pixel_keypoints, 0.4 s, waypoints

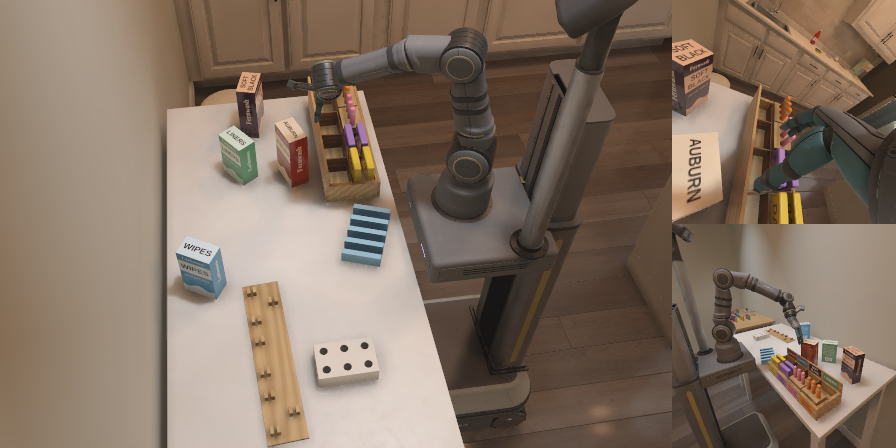R -33 -294 1775, -18 59 79, 32 -72 61, 75, tips 13 -5 105, 17 83 106, 3 82 106. Base. Camera 1373, 1 -65 -76

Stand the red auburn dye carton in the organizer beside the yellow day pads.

R471288489452347500477324488t500500500i500500500m500500500 B500500500
